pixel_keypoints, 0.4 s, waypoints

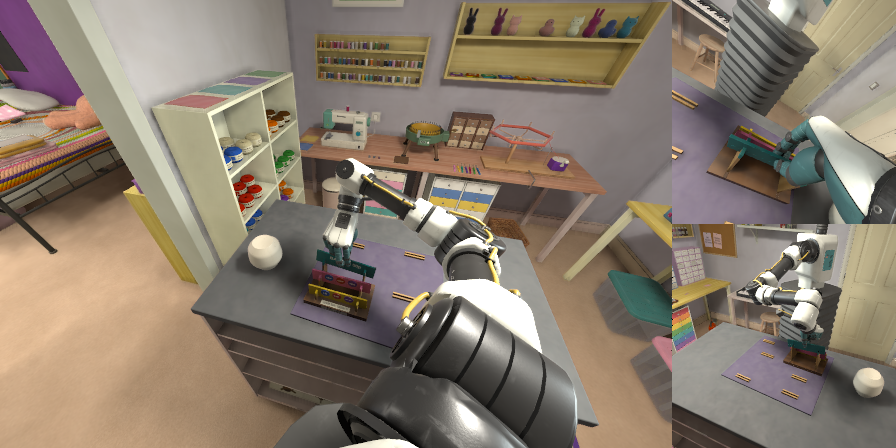R 26 99 683, 1 81 58, -39 54 -75, 0, tips 16 39 124, 25 52 126, 9 54 123, -10 43 56, -22 42 51. Base. Head -49 41. Camera 655, 0 -76 -65

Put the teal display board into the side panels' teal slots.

R508508505510553513506563505t504535481i494483492m495485492r500500500l501499500 B500500500 E501500
